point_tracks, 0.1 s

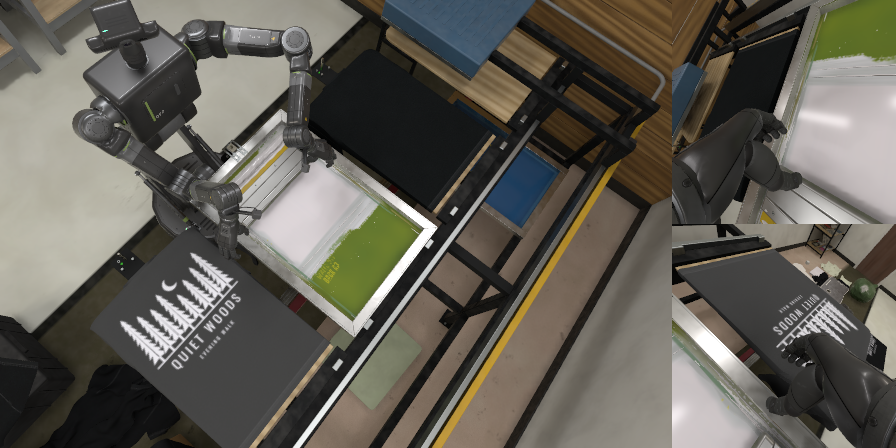R -318 68 1480, 17 27 95, -36 91 -20, 66, tips 15 6 124, 21 87 125, 4 87 125, -12 88 122, -27 86 110. L -68 -219 1615, -23 29 93, -96 9 -27, 66, tips 15 -7 125, 21 -87 126, 4 -88 125, -12 -88 122, -27 -90 109. Base. Camera 1568, 9 -32 -94
0: (226.3, 234.6, 1.366)
1: (245.7, 231.6, 1.489)
2: (235.4, 255.2, 1.472)
3: (0.015, 0.006, 0.124)
4: (0.021, 0.087, 0.125)
5: (0.004, 0.087, 0.125)
6: (-0.012, 0.088, 0.122)
7: (-0.027, 0.086, 0.110)
10: (323.1, 148.8, 1.503)
11: (305.0, 163.9, 1.603)
12: (327.7, 162.7, 1.626)
13: (0.015, -0.007, 0.125)
14: (0.021, -0.087, 0.126)
15: (0.004, -0.088, 0.125)
16: (-0.012, -0.088, 0.122)
17: (-0.027, -0.090, 0.109)
base: (0.000, 0.000, 0.000)

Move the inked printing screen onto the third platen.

0: (230.9, 241.6, 1.371)
1: (251.6, 234.4, 1.490)
2: (239.9, 257.2, 1.485)
5: (0.004, 0.088, 0.125)
7: (-0.028, 0.090, 0.109)
10: (330.0, 139.9, 1.506)
11: (314.5, 159.8, 1.606)
12: (335.8, 153.3, 1.629)
13: (0.015, -0.006, 0.125)
14: (0.021, -0.088, 0.125)
